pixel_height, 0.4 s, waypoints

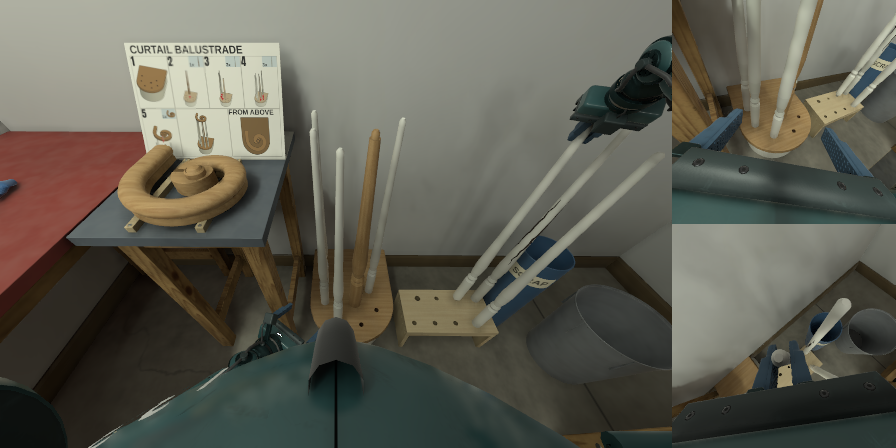R 566 247 524, 29 82 50, 86 0 -50, 16. L -93 678 276, 50 48 72, 82 1 -57, 110. Base. Head 0 46. Camera 1037, 0 72 70, 100 0 0

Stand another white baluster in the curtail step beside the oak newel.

R580118833501497500484 L303318360 B500500500
